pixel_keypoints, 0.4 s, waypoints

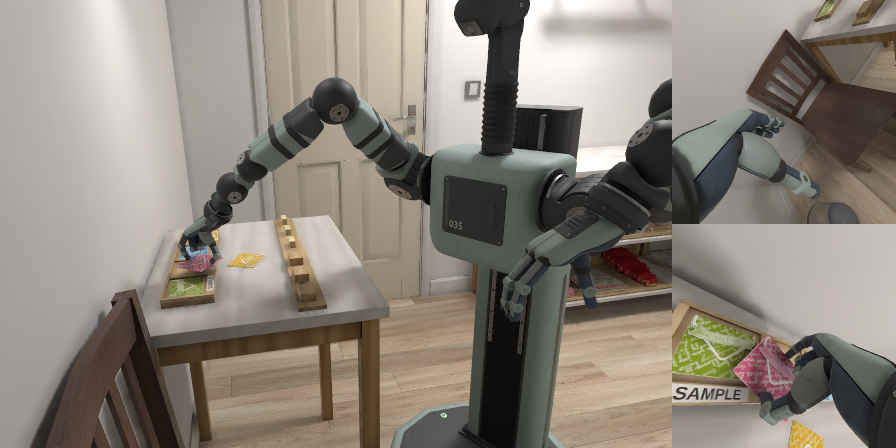R -319 85 1128, 2 96 28, -93 -9 35, 38, tips 12 5 97, 12 74 97, 5 37 56, -9 35 50. L 253 93 569, 4 95 32, 100 -5 3, 81, tips 13 10 103, 18 -89 104, 3 -89 105, -11 -90 102. Base. Camera 476, -3 -95 -31

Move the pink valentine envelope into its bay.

R349477528364548537346549517t501504500i501495500m500500500r500500500 L722471501 B500500500
